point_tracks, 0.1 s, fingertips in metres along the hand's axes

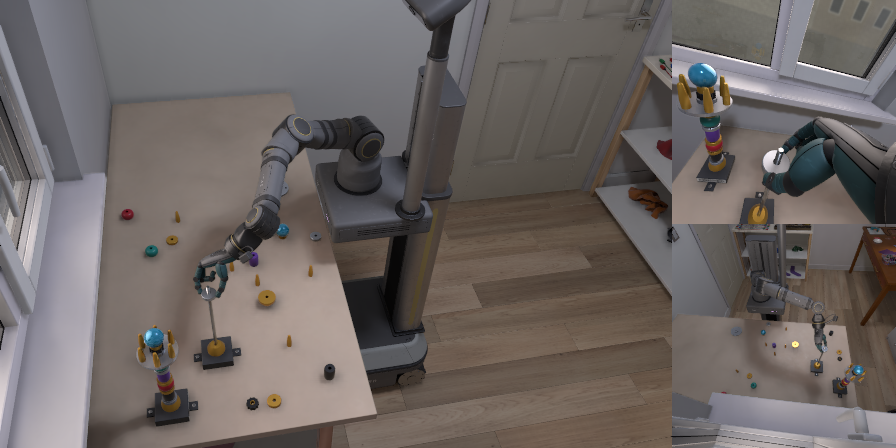R -301 160 1509, -15 96 26, -98 -18 11, 19, tips 13 17 104, 12 61 105, 5 37 55. Base. Camera 1453, 5 -71 -70
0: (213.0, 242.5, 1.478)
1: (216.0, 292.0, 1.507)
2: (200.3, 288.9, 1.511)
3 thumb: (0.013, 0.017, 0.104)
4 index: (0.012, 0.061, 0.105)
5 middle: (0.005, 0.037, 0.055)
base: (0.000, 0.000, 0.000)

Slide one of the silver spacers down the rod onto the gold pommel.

0: (212.4, 245.3, 1.485)
1: (212.3, 294.0, 1.515)
2: (202.8, 292.1, 1.517)
3 thumb: (0.013, 0.023, 0.103)
4 index: (0.013, 0.056, 0.104)
